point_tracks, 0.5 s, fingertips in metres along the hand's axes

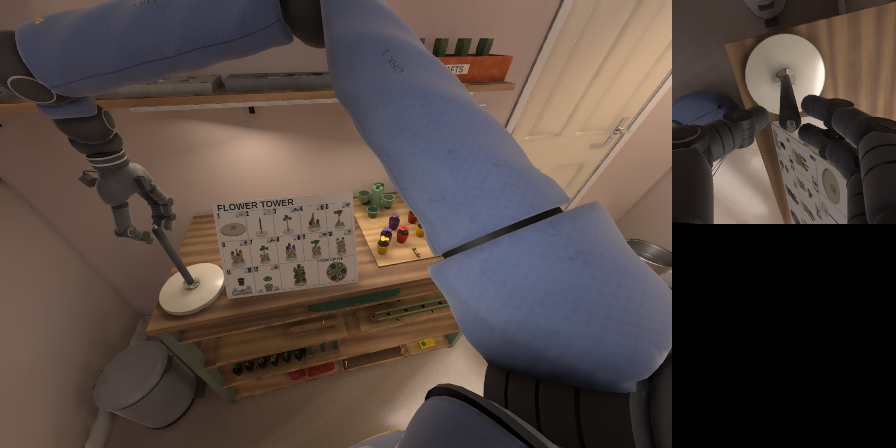R -463 15 589, -3 77 64, 7 -64 77, 29, tips 0 -26 176, 15 25 178, -15 26 178. Base. Head -25 39. Camera 648, 0 -77 -63
0: (127.5, 188.4, 0.512)
1: (146.9, 235.5, 0.571)
2: (159.7, 222.8, 0.608)
3 thumb: (0.000, -0.026, 0.176)
4 index: (0.015, 0.025, 0.178)
5 middle: (-0.015, 0.026, 0.178)
base: (0.000, 0.000, 0.000)
head: (-0.436, 0.682)

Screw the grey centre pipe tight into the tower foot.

0: (127.8, 188.1, 0.514)
1: (147.9, 235.3, 0.572)
2: (160.4, 223.0, 0.609)
5 middle: (-0.015, 0.024, 0.178)
head: (-0.434, 0.682)
